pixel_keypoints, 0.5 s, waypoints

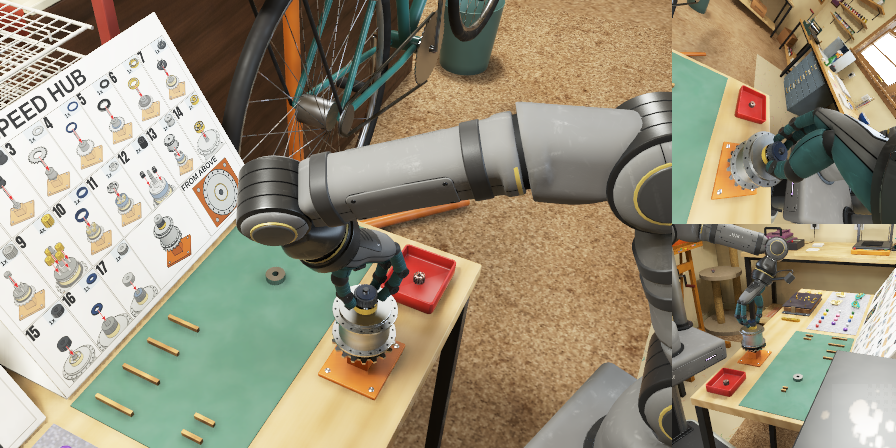R 32 77 801, -1 74 68, 88 -32 36, 24, tips 11 21 104, 21 57 106, 4 57 105. Camera 722, 1 -74 -68

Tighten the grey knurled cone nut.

R532479499532625486525576511t501498500i499503499m501503500
